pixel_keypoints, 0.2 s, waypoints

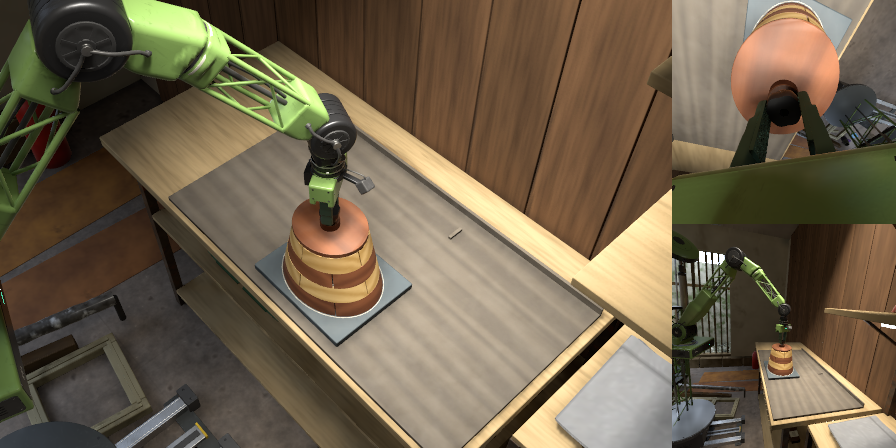R -12 -18 1502, 2 64 77, -25 75 -62, 35. Base. Camera 1372, -2 -64 -77

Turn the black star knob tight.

R491424500499474496487495504 B500500500
